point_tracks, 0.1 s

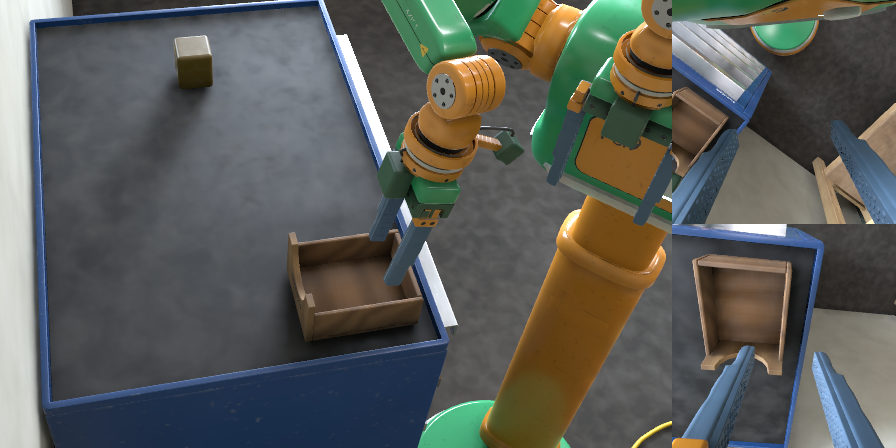R 54 30 966, -27 67 70, 23 75 -62, 50. L 259 -32 892, -7 65 76, 85 44 -29, 80. Camera 892, 8 -65 -76
0: (424.0, 171.7, 0.883)
1: (377.6, 226.8, 0.988)
2: (395.2, 277.1, 0.944)
10: (638.4, 98.3, 0.801)
11: (646.9, 212.5, 0.878)
12: (551.7, 168.9, 0.907)

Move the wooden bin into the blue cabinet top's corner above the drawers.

done
